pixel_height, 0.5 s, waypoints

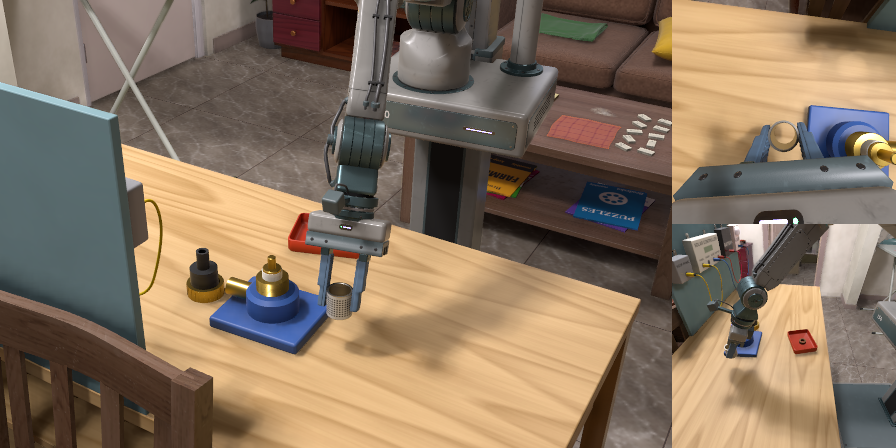R 15 708 1011, -12 91 -40, -96 -1 28, 37. Base. Camera 787, 1 50 87, 100 -1 0

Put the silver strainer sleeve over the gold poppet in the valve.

R292242149500512499496 B500500500
